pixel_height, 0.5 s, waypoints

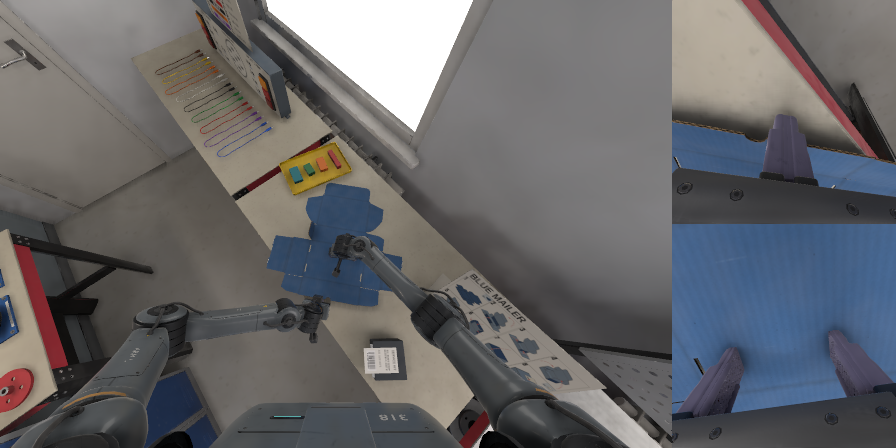R 31 951 221, 1 100 8, -99 0 16, 86. L -62 942 30, 10 96 24, -98 5 20, 0. Base. Head 0 69. Camera 966, 0 93 36, 100 0 0

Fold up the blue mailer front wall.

R342258001499500500501 L320299042510501492500 B500500500
